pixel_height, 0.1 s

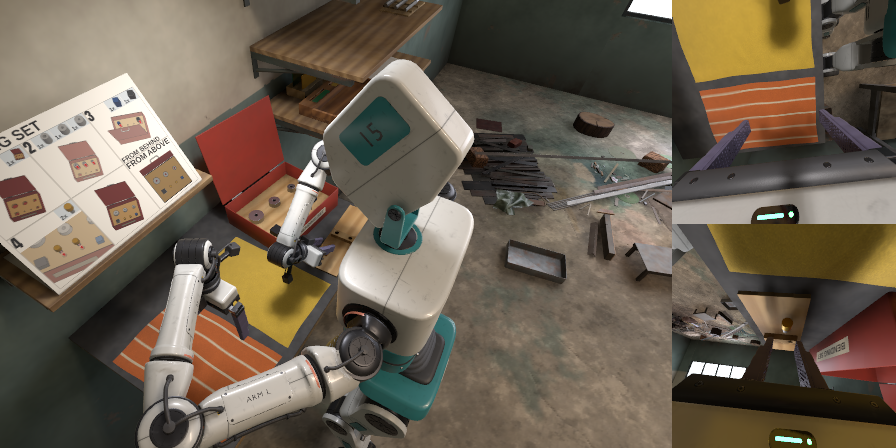R -9 973 795, 47 60 65, -81 0 58, 40. L -256 828 434, 0 100 0, 88 0 -47, 128. Base. Camera 1039, 2 74 68, 100 -3 0

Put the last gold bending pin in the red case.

R324245060500500500500 L220320212 B500500500
